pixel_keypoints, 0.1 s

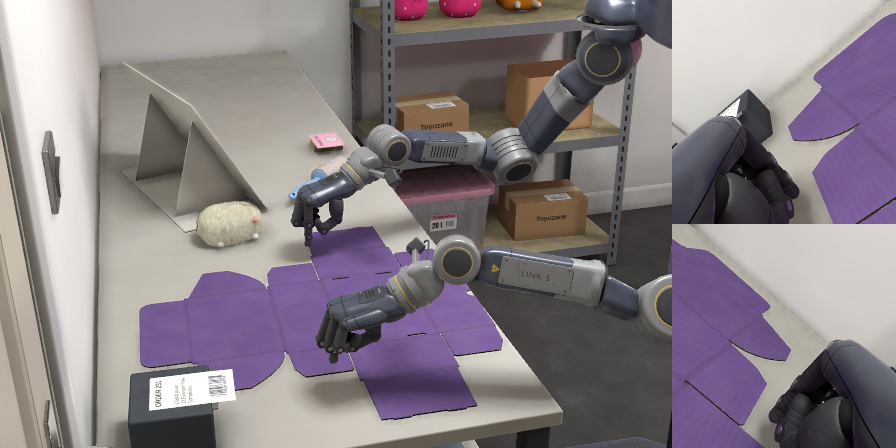R -51 30 1749, -28 92 27, -88 -14 -45, 0, tips 21 44 80, 17 48 125, 6 43 74, -10 40 66, -23 39 59. L -1 199 1379, -31 88 36, 94 24 23, 0, tips 21 -44 80, 18 -48 125, 6 -43 75, -10 -40 66, -22 -39 60. Base. Camera 792, -3 -91 -41

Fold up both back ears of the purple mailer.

R477442495463529498453527499t500500500i500500500m500500500r500500500l500500500 L523598503504703501491699501t500500500i500500500m500501500r500500500l500500500 B500500500
